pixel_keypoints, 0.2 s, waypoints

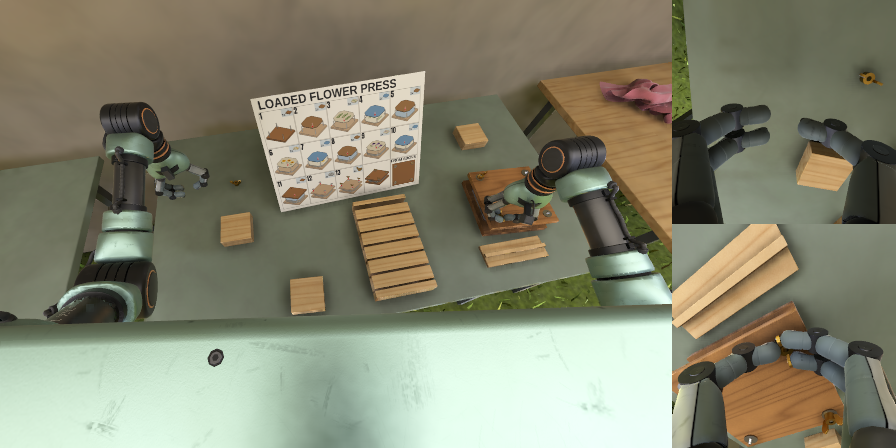R 424 -15 697, 0 45 89, -95 -28 14, 4, tips 0 -12 129, 12 5 130, -12 12 131. L -391 -90 726, 0 45 89, 93 -34 17, 24, tips 0 21 130, 12 -20 131, -12 -20 131. Base. Camera 683, 0 -45 -89

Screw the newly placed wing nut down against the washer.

R691450501665492499659486502t500507496i500496498m500490495 L330405500362446499349451501t500500500i500500500m500501500 B500500500
